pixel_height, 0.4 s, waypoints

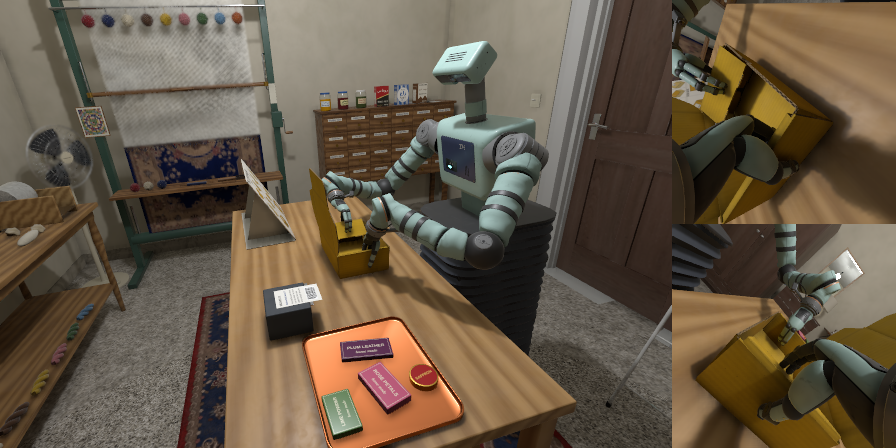R 7 511 1159, 4 95 -30, 26 -30 -92, 53, tips 12 6 105, 18 71 105, 3 73 105. L 72 543 946, -17 92 -36, 31 -29 -90, 6, tips 13 -31 103, 18 -49 104, 4 -50 106. Base. Camera 576, -2 39 92, 100 6 0

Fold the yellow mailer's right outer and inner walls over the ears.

R346232046525503520485t501509500i500492500m500494500 L368263033499500500494t501484494i499513494m500501500 B500500500
